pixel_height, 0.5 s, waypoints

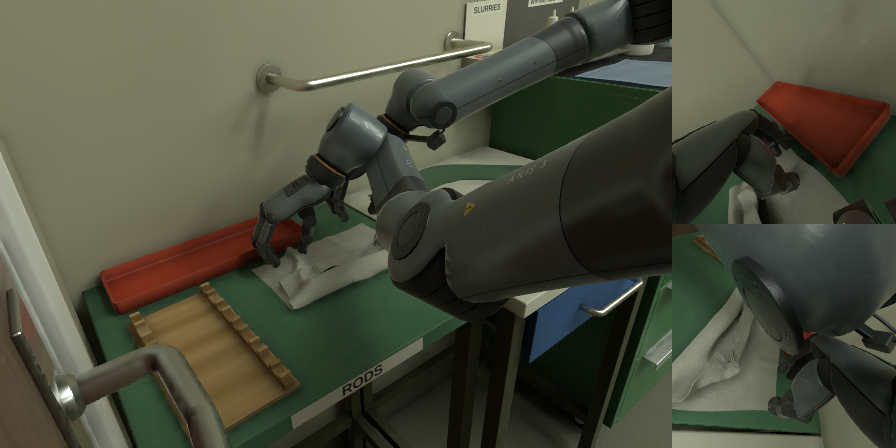R 15 376 740, -5 99 11, -97 -2 -25, 37, tips 17 20 124, 26 74 125, 6 74 125, -15 74 121. L -108 398 656, -8 100 1, 94 7 32, 36, tips 17 -21 124, 26 -73 125, 6 -73 125, -15 -72 121. Camera 425, -3 48 88, 100 7 0

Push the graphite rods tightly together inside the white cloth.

R357208048500500500501t500500500i500500500m500500500r500500500 L286253016500500500501t500500500i500500500m500500500r500500500
